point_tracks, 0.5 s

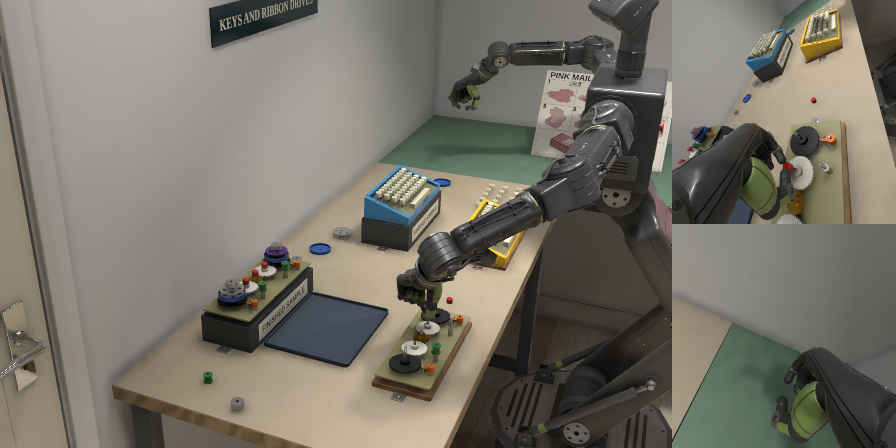R 416 -371 2491, -1 91 42, -74 -28 61, 9, tips 17 30 106, 18 65 108, 6 43 74, -10 40 66, -22 39 59. L 178 185 1537, -1 90 43, 20 42 -88, 2, tips 17 -34 107, 18 -57 108, 6 -44 67, -10 -42 60, -22 -40 55. Base. Camera 1687, 0 -91 -41
0: (465.1, 73.2, 2.442)
1: (466.0, 110.4, 2.483)
2: (458.5, 108.7, 2.500)
3: (0.017, 0.030, 0.106)
4: (0.018, 0.065, 0.108)
5: (0.006, 0.043, 0.074)
6: (-0.010, 0.040, 0.066)
7: (-0.022, 0.039, 0.059)
10: (426.8, 262.2, 1.486)
11: (425.0, 317.6, 1.528)
12: (421.6, 311.8, 1.547)
13: (0.017, -0.034, 0.107)
14: (0.018, -0.057, 0.108)
15: (0.006, -0.044, 0.067)
16: (-0.010, -0.042, 0.060)
17: (-0.022, -0.040, 0.055)
base: (0.000, 0.000, 0.000)

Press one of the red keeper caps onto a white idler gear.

0: (465.1, 73.2, 2.442)
1: (466.0, 110.4, 2.482)
2: (458.5, 108.7, 2.500)
6: (-0.010, 0.041, 0.065)
7: (-0.021, 0.039, 0.059)
10: (427.5, 265.6, 1.488)
11: (425.5, 320.5, 1.531)
12: (422.5, 315.2, 1.548)
13: (0.017, -0.036, 0.105)
14: (0.019, -0.053, 0.106)
16: (-0.010, -0.041, 0.060)
17: (-0.021, -0.040, 0.055)
